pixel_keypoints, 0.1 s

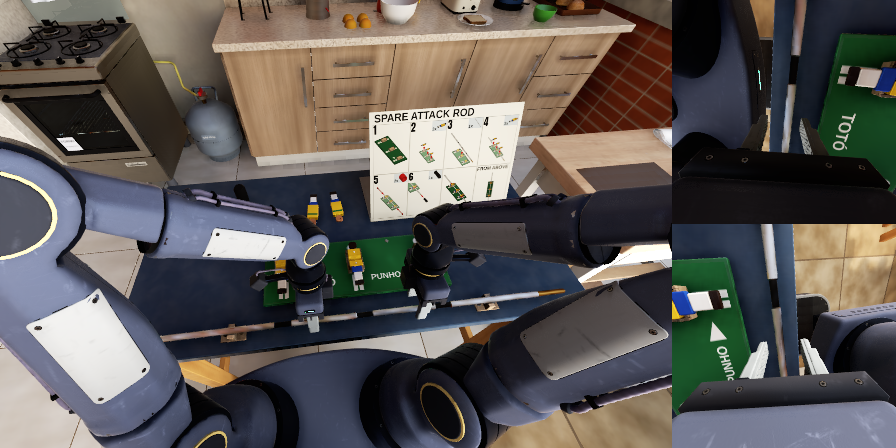R 179 173 602, 3 75 66, 11 65 -75, 46. L -49 196 586, 3 75 66, -11 -65 75, 46. Base. Camera 637, 0 -60 -80

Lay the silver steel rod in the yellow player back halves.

R589567514 L472586514 B500500500
